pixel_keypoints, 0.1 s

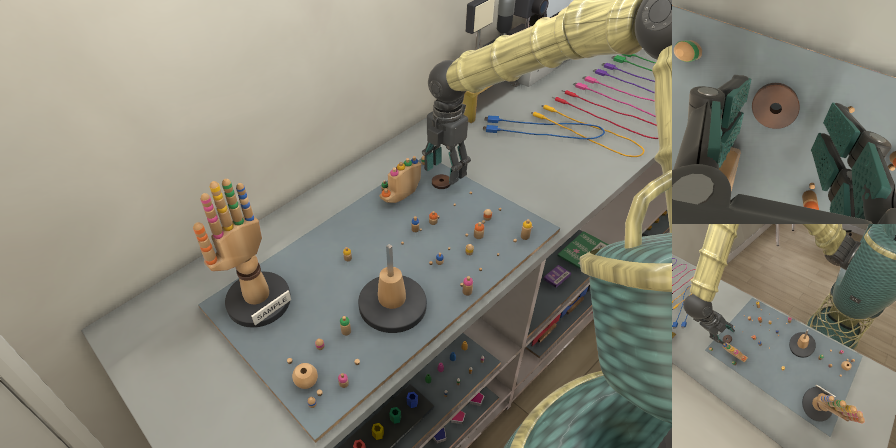R 264 -136 1307, 11 73 68, 64 47 -61, 67. Camera 892, -11 -72 -69

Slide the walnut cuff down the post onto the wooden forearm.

R606355506591406506618428507
